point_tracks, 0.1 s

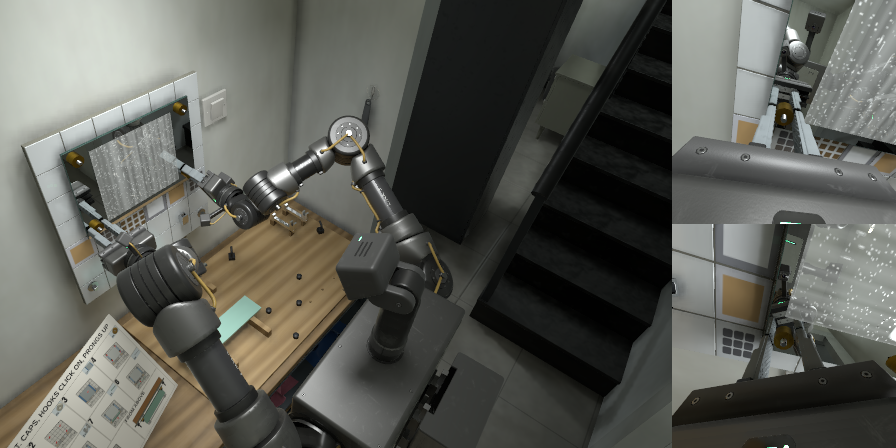R -376 -130 1288, -81 -48 35, -17 -37 -91, 35. L -532 12 1119, -81 -48 35, 58 -55 59, 24. Base. Camera 1315, 12 -70 -70
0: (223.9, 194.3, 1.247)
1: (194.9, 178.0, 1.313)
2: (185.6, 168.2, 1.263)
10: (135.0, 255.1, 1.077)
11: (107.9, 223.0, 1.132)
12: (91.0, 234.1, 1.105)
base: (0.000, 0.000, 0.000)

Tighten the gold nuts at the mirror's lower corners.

0: (223.8, 194.3, 1.246)
1: (193.1, 176.2, 1.304)
2: (187.2, 170.0, 1.271)
10: (135.1, 255.3, 1.077)
11: (106.3, 224.4, 1.129)
12: (92.8, 233.1, 1.108)
